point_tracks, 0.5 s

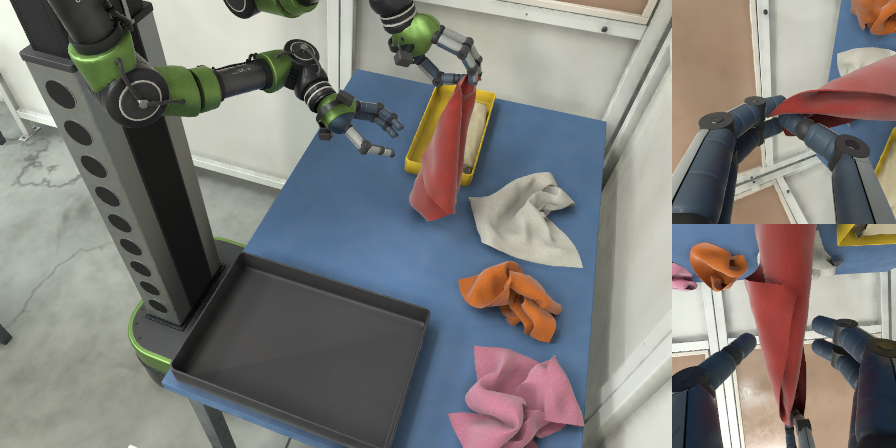R 106 -166 1052, 89 43 17, 23 -73 64, 50, tips 0 -34 146, 12 33 147, -12 33 146. L 228 -250 915, 83 55 10, -38 42 83, 0, tips 0 4 142, 12 -5 145, -12 -6 145. Base. Camera 892, 0 -66 -75
0: (334.7, 110.0, 1.032)
1: (386.1, 149.9, 1.029)
2: (392.2, 127.1, 1.074)
3: (0.000, -0.034, 0.146)
4: (0.012, 0.033, 0.147)
5: (-0.012, 0.033, 0.146)
10: (411.8, 34.7, 0.903)
11: (465.8, 79.7, 0.923)
12: (472.7, 72.1, 0.907)
13: (0.000, 0.004, 0.142)
14: (0.012, -0.005, 0.145)
15: (-0.012, -0.006, 0.145)
base: (0.000, 0.000, 0.000)

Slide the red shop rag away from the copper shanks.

0: (320.1, 117.4, 1.030)
1: (368.5, 161.1, 1.035)
2: (375.6, 137.9, 1.081)
3: (0.000, -0.035, 0.146)
4: (0.012, 0.034, 0.147)
5: (-0.012, 0.034, 0.147)
10: (392.3, 53.6, 0.907)
11: (443.8, 101.1, 0.929)
12: (450.6, 94.4, 0.912)
13: (0.000, -0.009, 0.135)
14: (0.012, 0.007, 0.139)
15: (-0.012, 0.006, 0.139)
